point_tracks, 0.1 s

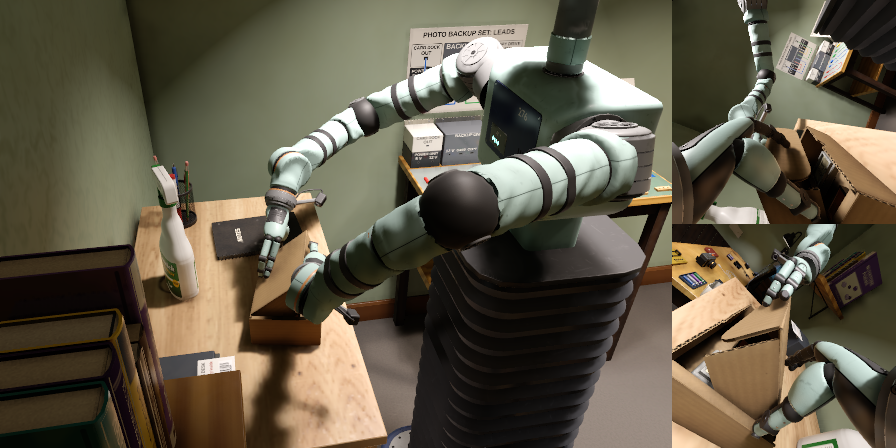R -130 81 1141, -18 92 35, -15 33 -93, 78, tips 11 -6 104, 15 85 105, 4 85 105. L -53 109 1048, -28 47 84, -16 84 -52, 81, tips 12 11 103, 19 -68 106, 4 -115 97. Base. Camera 773, 1 -84 -54
0: (279.5, 207.9, 1.099)
1: (276.8, 253.6, 1.187)
2: (264.5, 272.9, 1.096)
3: (0.011, -0.006, 0.104)
4: (0.015, 0.085, 0.105)
5: (0.004, 0.085, 0.105)
10: (323.4, 254.5, 0.948)
11: (301.0, 306.3, 1.022)
12: (311.3, 258.0, 1.075)
13: (0.012, 0.011, 0.103)
14: (0.019, -0.068, 0.106)
15: (0.004, -0.115, 0.097)
base: (0.000, 0.000, 0.000)

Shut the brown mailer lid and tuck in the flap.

0: (279.9, 210.0, 1.103)
1: (277.2, 255.8, 1.191)
2: (265.3, 274.8, 1.099)
3: (0.013, -0.005, 0.105)
4: (0.018, 0.084, 0.106)
10: (327.6, 253.5, 0.951)
11: (299.6, 303.9, 1.021)
12: (310.5, 259.8, 1.074)
13: (0.012, 0.009, 0.104)
14: (0.017, -0.064, 0.106)
